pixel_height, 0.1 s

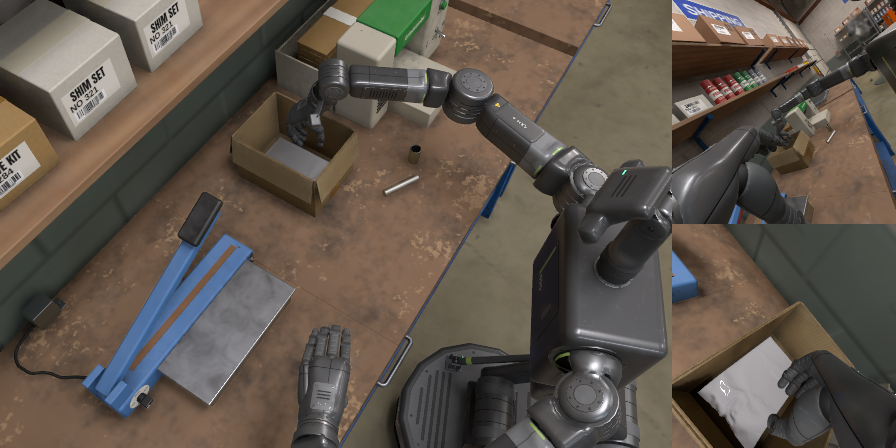R -43 1142 961, 23 97 -6, -93 23 29, 34, tips 15 21 125, 21 71 125, 4 69 126, -13 71 122, -28 73 109. L 23 953 317, 8 84 54, -11 54 -83, 96, tips 15 12 123, 21 -106 124, 4 -106 125, -13 -107 122, -28 -104 102. Camera 1294, 2 85 53, 100 -2 0

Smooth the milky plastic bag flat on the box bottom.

R312144138497483492491t500505500i500496500m500494500r500494500l500495500 L337367341
